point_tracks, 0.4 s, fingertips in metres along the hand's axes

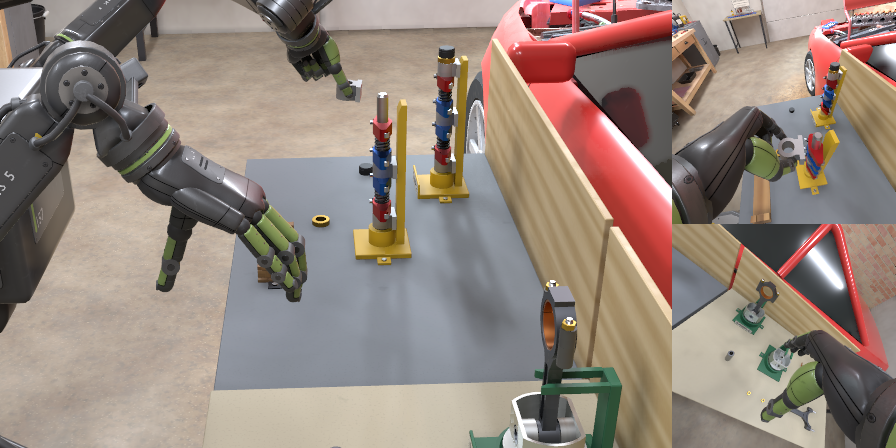R -99 50 862, 1 89 46, 100 -2 2, 96, tips 15 -12 123, 21 106 124, 4 106 125, -13 107 122, -28 104 102. L 13 -228 1535, 48 74 47, 19 44 -88, 15, tips 15 -25 124, 15 -67 125, 6 -45 63, -10 -42 56, -22 -42 51. Base. Camera 816, -2 -89 -46
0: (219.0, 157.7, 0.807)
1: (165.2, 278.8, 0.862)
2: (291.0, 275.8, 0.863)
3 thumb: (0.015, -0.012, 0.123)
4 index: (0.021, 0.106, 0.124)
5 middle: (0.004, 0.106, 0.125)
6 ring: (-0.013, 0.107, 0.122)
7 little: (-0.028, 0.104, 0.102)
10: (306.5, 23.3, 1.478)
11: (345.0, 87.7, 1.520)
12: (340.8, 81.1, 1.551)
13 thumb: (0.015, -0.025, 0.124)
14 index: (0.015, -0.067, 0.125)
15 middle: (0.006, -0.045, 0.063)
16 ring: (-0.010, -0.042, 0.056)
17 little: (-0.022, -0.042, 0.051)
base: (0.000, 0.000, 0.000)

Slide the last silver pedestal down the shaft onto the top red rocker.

0: (219.3, 157.8, 0.807)
1: (165.4, 278.8, 0.862)
2: (291.1, 275.9, 0.863)
10: (318.2, 17.9, 1.477)
11: (355.9, 78.7, 1.533)
12: (351.8, 75.2, 1.550)
13 thumb: (0.016, -0.043, 0.120)
14 index: (0.017, -0.049, 0.120)
